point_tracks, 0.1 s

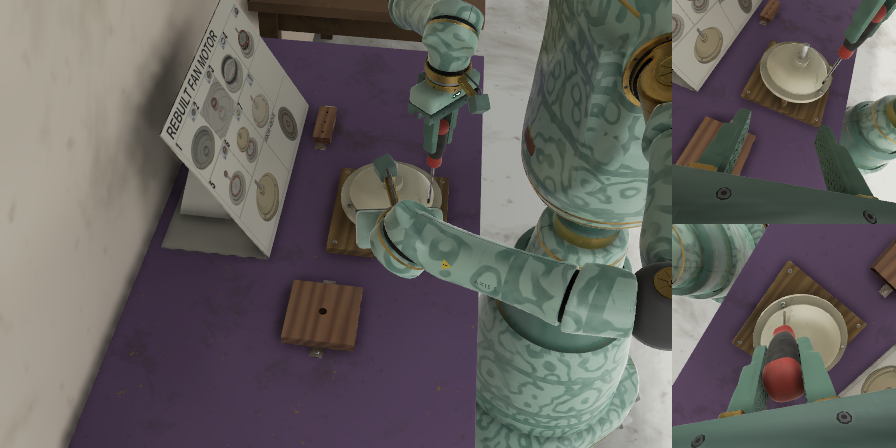R 166 -137 1293, -1 68 73, -75 48 -46, 26. L 79 -8 1143, -3 -12 99, 100 -4 3, 60. Base. Camera 1090, 0 -68 -73
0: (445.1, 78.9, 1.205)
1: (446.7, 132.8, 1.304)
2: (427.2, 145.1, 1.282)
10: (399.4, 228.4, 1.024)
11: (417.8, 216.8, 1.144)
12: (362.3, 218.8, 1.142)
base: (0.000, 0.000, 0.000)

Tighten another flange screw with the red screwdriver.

0: (448.4, 87.3, 1.209)
1: (444.4, 143.8, 1.302)
2: (435.8, 149.3, 1.292)
10: (399.4, 228.5, 1.024)
11: (417.8, 216.9, 1.144)
12: (362.4, 218.8, 1.142)
